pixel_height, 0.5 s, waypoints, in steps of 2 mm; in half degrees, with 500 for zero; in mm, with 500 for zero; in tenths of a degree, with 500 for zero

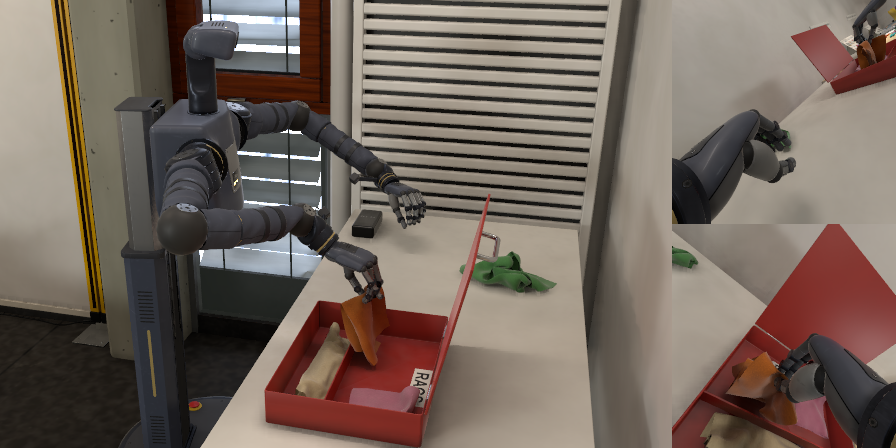R 72 793 1545, 23 97 -6, 94 -23 -25, 0, tips 15 38 124, 20 53 125, 4 52 125, -12 48 122, -27 88 110. L 208 844 2091, 22 81 -55, -47 58 67, 18, tips 15 -30 124, 21 -63 126, 4 -63 125, -12 -64 122, -28 -66 109. Base. Camera 1747, 0 38 93, 100 0 0

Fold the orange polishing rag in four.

R370302466501500503500t503520492i500487495m501494497r500500500l500502500 L406221452500500500499t500501500i500500500m500500500l500500500 B500500500
